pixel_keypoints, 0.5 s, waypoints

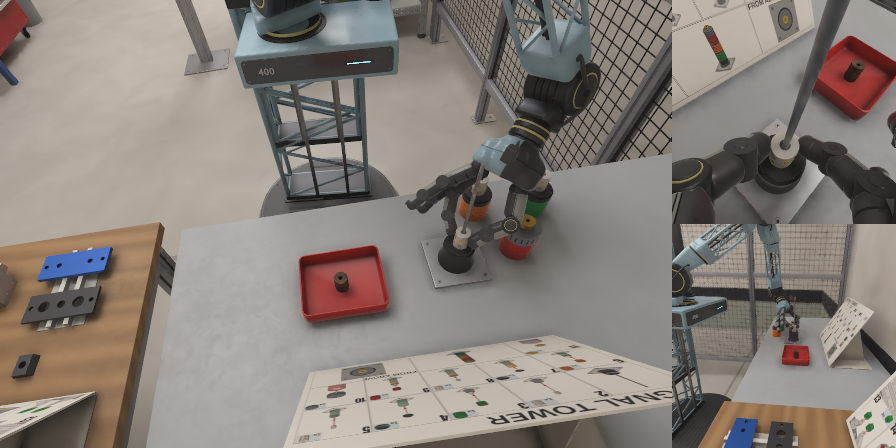R 232 11 671, -47 85 23, -75 -53 40, 22, tips 0 -23 176, 30 100 174, 0 22 178, -30 95 176. Camera 664, -10 -59 -80

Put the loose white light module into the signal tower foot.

R692374504667475500641454507t500492500i500509495m500507500r500510495
